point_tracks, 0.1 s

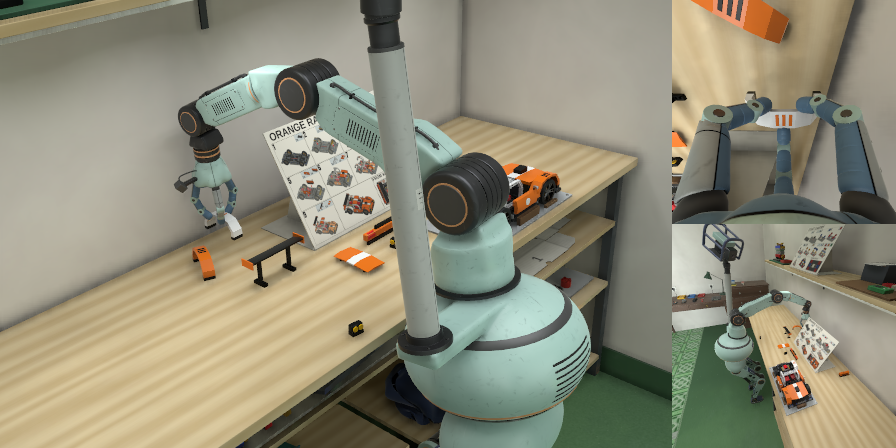R -279 -23 1928, 9 86 50, -31 -45 84, 35, tips 0 -24 146, 21 12 146, -24 13 147. Base. Camera 928, -5 -89 -45
0: (209.2, 168.0, 1.868)
1: (220.0, 218.3, 1.905)
2: (215.7, 208.2, 1.951)
3: (0.000, -0.024, 0.146)
4: (0.021, 0.012, 0.146)
5: (-0.024, 0.013, 0.147)
base: (0.000, 0.000, 0.000)

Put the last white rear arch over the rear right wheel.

0: (210.5, 167.0, 1.863)
1: (220.8, 216.1, 1.906)
2: (217.6, 208.7, 1.939)
3: (0.000, -0.022, 0.145)
4: (0.018, 0.011, 0.145)
5: (-0.019, 0.011, 0.145)
